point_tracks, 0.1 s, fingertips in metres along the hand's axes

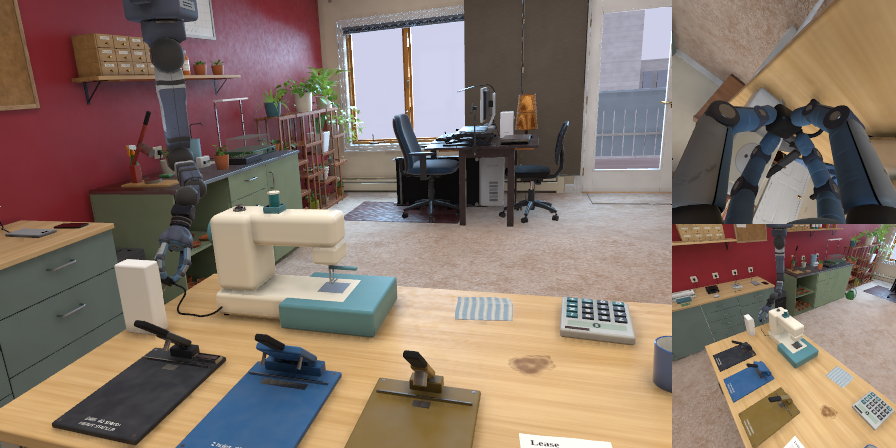R -482 151 1475, -11 92 -38, 94 -3 -34, 34, tips 0 -21 145, 18 2 145, 0 29 148, -19 2 145. Base. Camera 1345, -7 -96 -26
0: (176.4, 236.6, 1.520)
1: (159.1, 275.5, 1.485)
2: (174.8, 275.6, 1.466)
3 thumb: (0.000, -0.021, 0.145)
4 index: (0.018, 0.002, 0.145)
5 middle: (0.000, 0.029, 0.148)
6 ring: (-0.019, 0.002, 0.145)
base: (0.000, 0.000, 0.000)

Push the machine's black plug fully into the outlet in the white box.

0: (178.1, 237.2, 1.522)
1: (160.7, 274.8, 1.475)
2: (173.3, 275.7, 1.467)
3 thumb: (0.000, 0.009, 0.125)
4 index: (-0.020, 0.001, 0.115)
5 middle: (0.002, -0.023, 0.098)
6 ring: (0.019, 0.003, 0.116)
